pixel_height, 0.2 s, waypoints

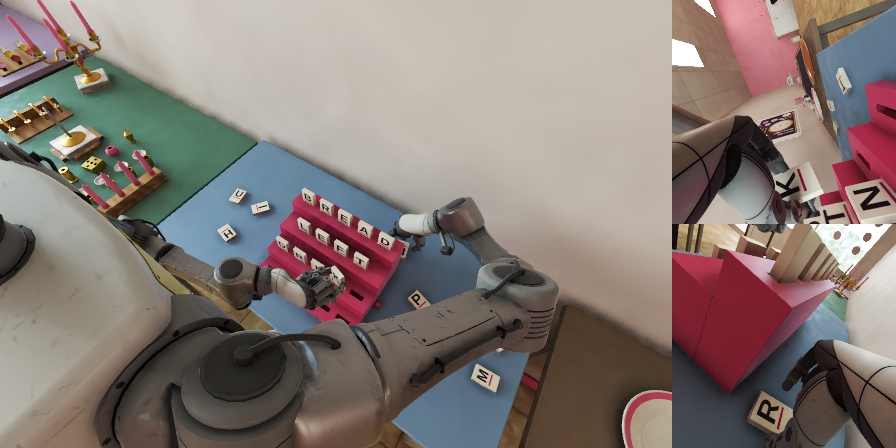R 193 815 458, -2 100 0, -91 -2 42, 36, tips 13 15 134, 16 86 136, 7 47 80, -11 43 71. L -13 674 288, 82 25 51, -56 22 80, 22, tips 14 -23 134, 17 -74 135, 7 -48 68, -11 -46 60. Base. Camera 852, -1 83 55, 100 2 0

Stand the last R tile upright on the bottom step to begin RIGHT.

R402244037500500500501t500500500i500500500m500500499r500500500 L348287148508475507485t501483497i502514496m500501501r500500500
